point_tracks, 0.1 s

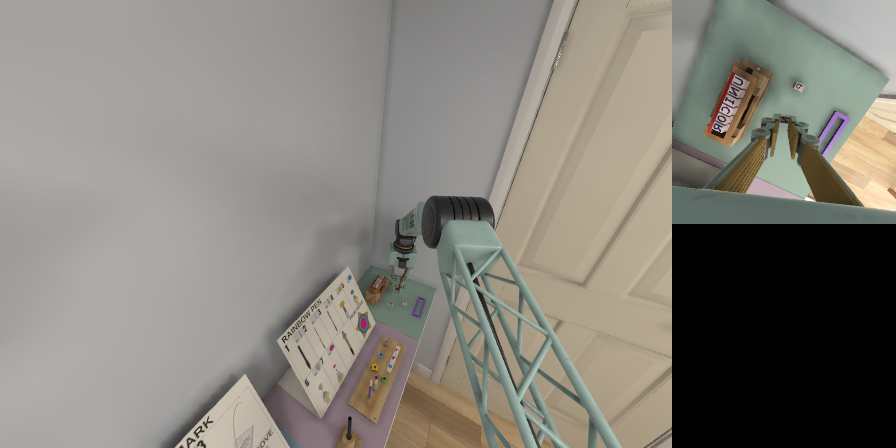R 307 323 1127, 1 89 46, 98 9 -19, 17. Base. Camera 863, 0 -89 -45
0: (399.0, 268.1, 1.072)
1: (392.3, 286.7, 1.130)
2: (399.8, 287.7, 1.123)
base: (0.000, 0.000, 0.000)

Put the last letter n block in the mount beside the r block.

0: (392.0, 262.5, 1.055)
1: (387.4, 281.9, 1.112)
2: (391.5, 282.7, 1.106)
